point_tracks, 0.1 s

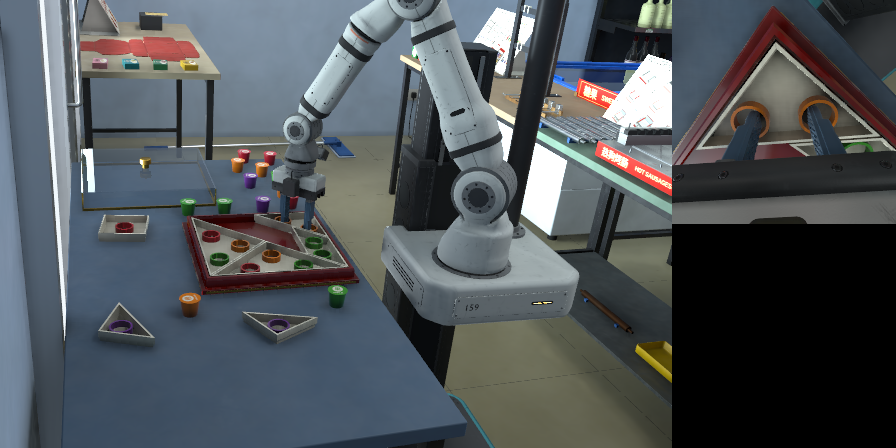R -91 -4 1641, -9 91 40, 89 25 -39, 48. Base. Camera 1478, 9 -91 -40
0: (298.5, 171.5, 1.593)
1: (282.1, 217.6, 1.654)
2: (308.1, 225.2, 1.628)
base: (0.000, 0.000, 0.000)

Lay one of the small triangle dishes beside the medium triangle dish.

0: (298.5, 163.3, 1.583)
1: (282.0, 210.0, 1.644)
2: (308.2, 217.6, 1.618)
